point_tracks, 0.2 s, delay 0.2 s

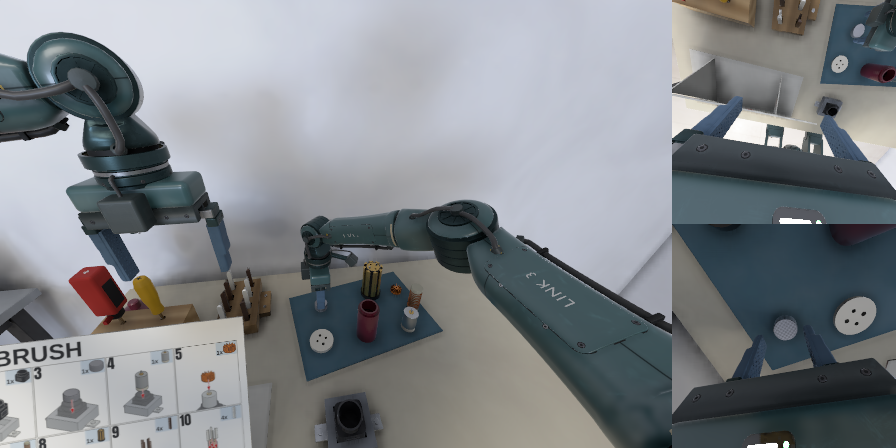R -45 199 623, -1 87 49, 15 49 -86, 53. L -214 55 302, 0 87 49, 99 -7 13, 110. Base. Head -9 29. Camera 528, 0 -87 -49
0: (317.6, 260.6, 0.564)
1: (317.9, 285.1, 0.655)
2: (320.1, 305.2, 0.592)
10: (137.9, 177.7, 0.243)
11: (227.3, 259.4, 0.310)
12: (122.8, 269.0, 0.293)
base: (0.000, 0.000, 0.000)
head: (-0.151, 0.514)

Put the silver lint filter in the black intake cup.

0: (318.6, 268.2, 0.572)
1: (318.8, 291.1, 0.663)
2: (321.1, 311.7, 0.600)
10: (138.0, 177.8, 0.243)
11: (227.3, 259.4, 0.311)
12: (122.9, 269.0, 0.293)
